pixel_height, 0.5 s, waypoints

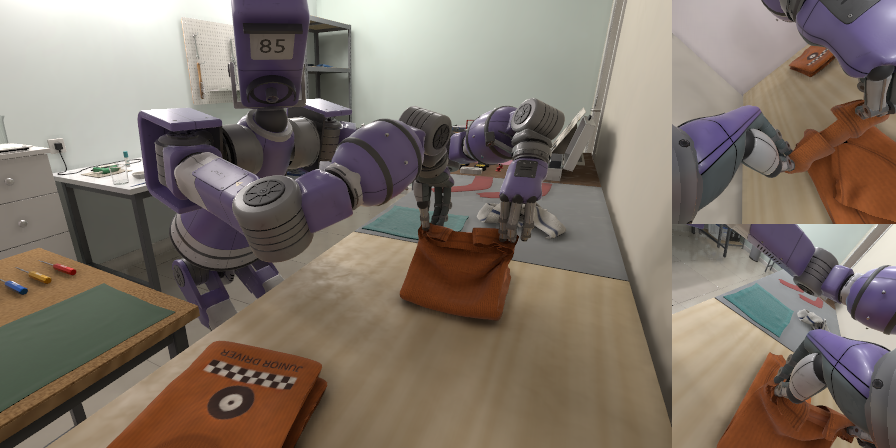R 181 268 739, 0 100 0, 50 0 87, 0, tips 13 36 125, 21 48 125, 2 50 125, -13 47 121. L 316 267 662, 0 100 0, 50 0 87, 0, tips 16 -37 125, 22 -53 126, 7 -50 126, -13 -47 122. Base. Camera 418, -1 34 94, 100 2 0

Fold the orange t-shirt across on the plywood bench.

R432226118500500499500t507539480i497478488m502490494r500500500 L508238118499500500500t504460479i496525488m498513493r500500500 B500500500
